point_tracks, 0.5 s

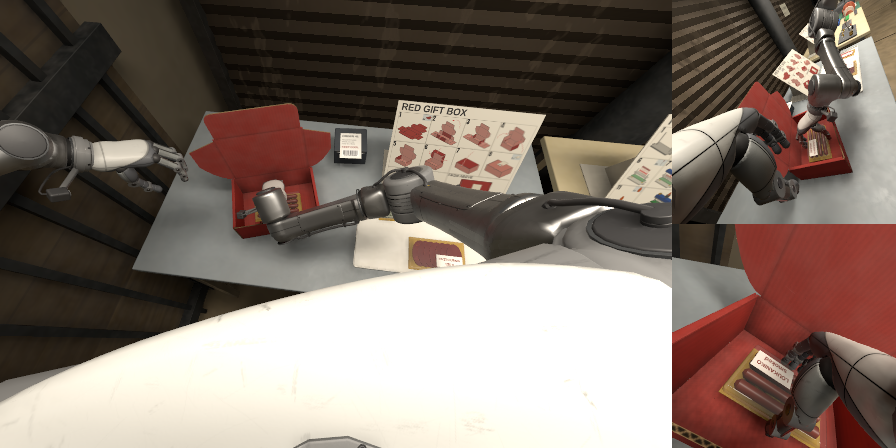R -207 -64 872, -5 40 92, -18 -91 38, 85, tips 11 1 134, 25 102 136, 7 102 136, -11 102 131. L -403 -102 620, 12 35 93, -84 53 -9, 49, tips 13 -18 134, 25 -84 135, 6 -84 135, -12 -84 131. Base. Head -14 65. Camera 801, 0 -42 -91
0: (267.1, 185.3, 0.762)
1: (275.4, 217.9, 0.852)
2: (272.7, 190.9, 0.892)
3: (0.011, 0.001, 0.134)
4: (0.025, 0.102, 0.136)
5: (0.007, 0.102, 0.136)
6: (-0.011, 0.102, 0.131)
10: (124.3, 150.5, 0.508)
11: (155.1, 188.2, 0.617)
12: (180.9, 173.4, 0.623)
13: (0.013, -0.018, 0.134)
14: (0.025, -0.084, 0.135)
15: (0.006, -0.084, 0.135)
16: (-0.012, -0.084, 0.131)
base: (0.000, 0.000, 0.000)
head: (-0.243, 1.136)

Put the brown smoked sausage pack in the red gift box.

0: (268.6, 187.0, 0.771)
1: (276.6, 219.5, 0.861)
2: (273.8, 191.8, 0.902)
3: (0.010, 0.000, 0.134)
4: (0.025, 0.104, 0.136)
5: (0.007, 0.104, 0.136)
6: (-0.011, 0.103, 0.131)
10: (124.3, 150.5, 0.508)
11: (155.1, 188.3, 0.616)
12: (181.1, 173.3, 0.623)
14: (0.025, -0.083, 0.135)
15: (0.006, -0.083, 0.135)
